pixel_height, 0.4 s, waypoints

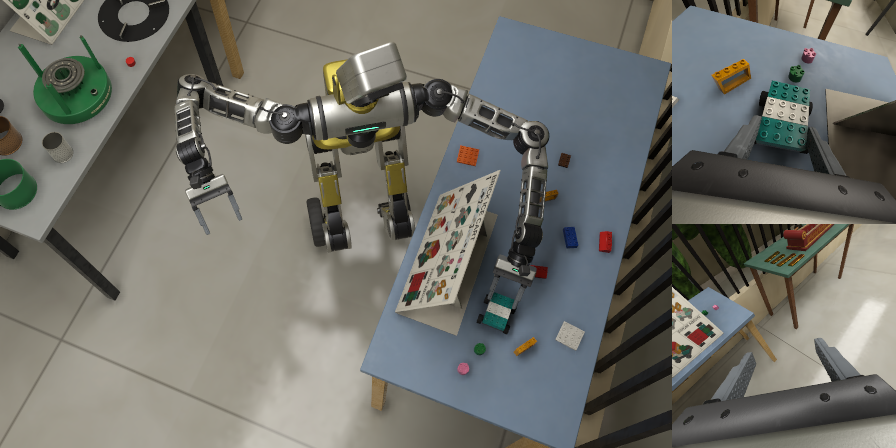R -375 1605 747, 35 57 -74, -90 0 -43, 82. L 404 1859 603, -30 67 -68, -92 0 40, 62. Base. Camera 1914, -4 91 42, 100 4 0

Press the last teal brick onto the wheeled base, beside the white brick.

R222223309500500500500 L501299046503500499490 B500500500
